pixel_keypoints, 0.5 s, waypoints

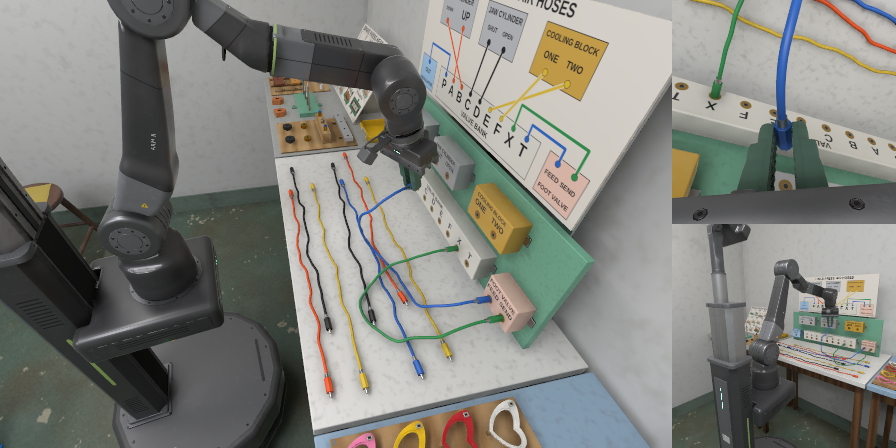R 161 -89 724, 27 57 78, -62 -51 59, 12. Base. Camera 1439, 0 -74 -68

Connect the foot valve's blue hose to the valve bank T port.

R586455471596518469591509463
